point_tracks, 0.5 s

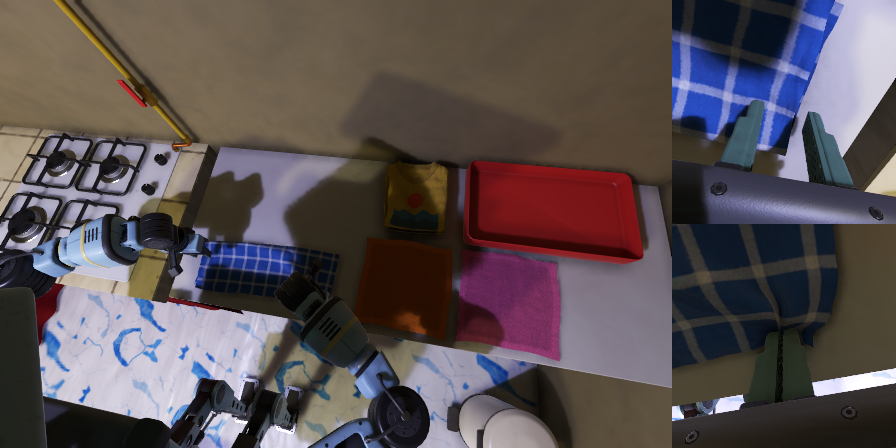R -65 222 872, 11 35 93, 98 11 -16, 2. L -410 90 938, 10 35 93, -99 -1 11, 34. Base. Camera 898, -11 -35 -93
0: (303.0, 295.9, 0.760)
1: (308.1, 300.8, 0.874)
2: (315.7, 302.0, 0.870)
10: (177.4, 240.8, 0.826)
11: (192.0, 252.4, 0.941)
12: (208.6, 252.7, 0.935)
base: (0.000, 0.000, 0.000)

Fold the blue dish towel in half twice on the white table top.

0: (297.6, 289.7, 0.720)
1: (304.0, 292.0, 0.837)
2: (312.2, 293.2, 0.833)
10: (177.4, 240.7, 0.826)
11: (192.0, 252.3, 0.941)
12: (208.6, 252.6, 0.935)
